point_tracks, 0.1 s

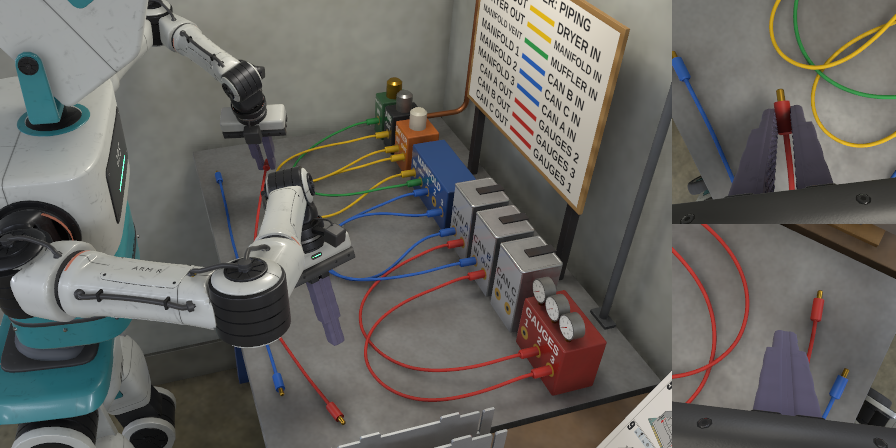R -2 181 1164, 26 90 34, -82 39 -41, 0. L -153 -135 1574, 10 52 85, 100 -4 -9, 14. Base. Camera 1815, 0 -79 -61
0: (313.6, 269.3, 1.123)
1: (338.6, 331.5, 1.168)
2: (328.5, 337.1, 1.160)
10: (254.9, 127.0, 1.472)
11: (273.2, 161.2, 1.572)
12: (257.7, 161.9, 1.575)
base: (0.000, 0.000, 0.000)

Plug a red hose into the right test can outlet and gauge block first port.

0: (314.3, 287.4, 1.119)
1: (345.6, 346.9, 1.166)
2: (320.3, 360.2, 1.146)
10: (254.9, 127.0, 1.472)
11: (270.0, 161.3, 1.573)
12: (260.8, 161.8, 1.575)
